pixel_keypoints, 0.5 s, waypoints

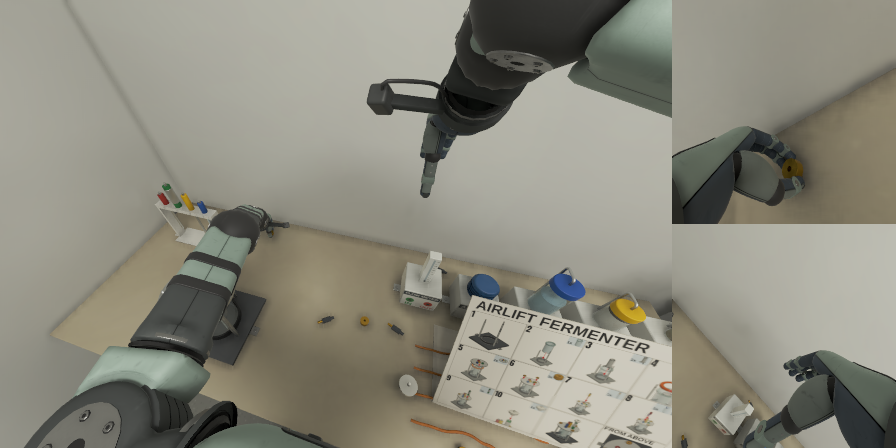R 134 -80 355, 0 68 73, 27 -70 66, 81, tips 13 -10 103, 18 89 104, 3 90 105, -11 90 102. L -254 32 930, 0 68 73, 23 71 -66, 18, tips 13 -24 104, 20 -55 106, 5 -54 105, -8 -34 53. Base. Camera 717, 0 -68 -73

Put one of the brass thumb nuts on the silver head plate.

R619281500 L426473488433510495432505484t502487496i499509497m500505498r500500496 B500500500
